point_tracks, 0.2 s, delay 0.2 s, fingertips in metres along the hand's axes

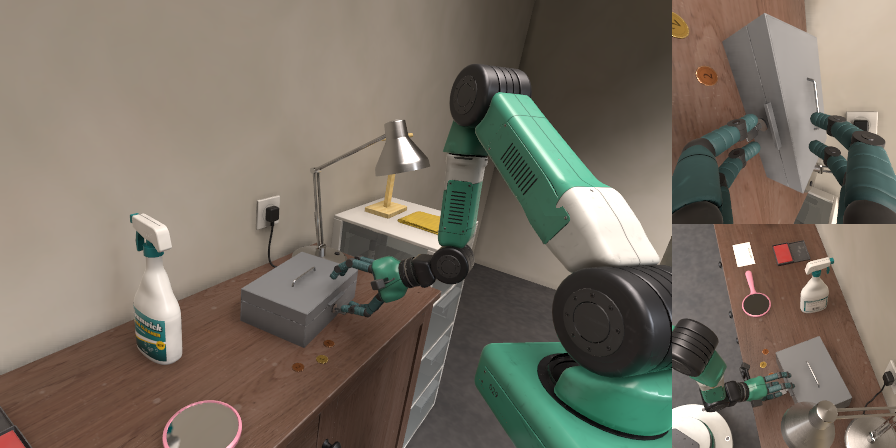R 21 148 899, -81 30 50, -30 -95 8, 58, tips 18 -37 147, 18 38 147, -18 38 146, -18 -37 147. Camera 534, 10 -93 -34
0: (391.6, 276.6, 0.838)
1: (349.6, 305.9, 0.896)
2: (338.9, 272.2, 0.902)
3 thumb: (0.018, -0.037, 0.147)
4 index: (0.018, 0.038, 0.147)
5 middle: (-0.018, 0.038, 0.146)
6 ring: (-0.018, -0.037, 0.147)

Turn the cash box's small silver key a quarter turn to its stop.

0: (399.8, 280.1, 0.842)
1: (350.8, 304.1, 0.878)
2: (350.5, 286.5, 0.906)
3 thumb: (0.018, -0.018, 0.147)
4 index: (0.018, 0.019, 0.147)
5 middle: (-0.018, 0.019, 0.147)
6 ring: (-0.018, -0.019, 0.147)
